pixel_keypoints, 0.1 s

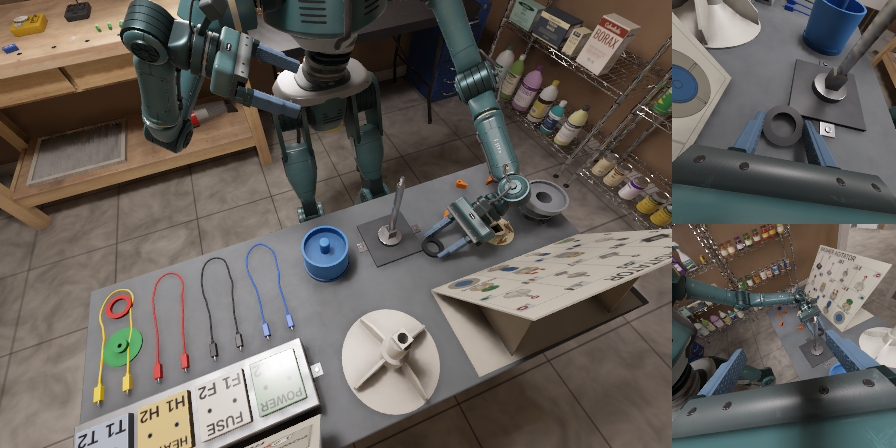R -75 -233 507, 90 17 41, 7 86 -51, 110. L 249 51 745, -72 59 35, -38 -77 52, 51. Base. Camera 676, -3 -55 -83

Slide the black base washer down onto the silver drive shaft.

L643479483593509481606540486 B500500500
